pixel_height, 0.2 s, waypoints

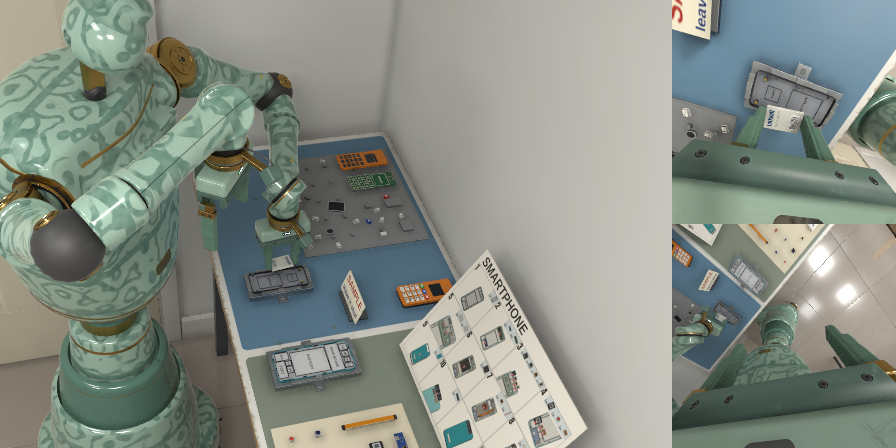R -105 955 998, -1 100 0, -31 0 -95, 110. L -21 1402 1337, 0 100 0, -92 0 -38, 49. Base. Camera 1465, 5 69 72, 100 -7 0

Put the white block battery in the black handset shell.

R225217510 L275273056500510500489 B500500500
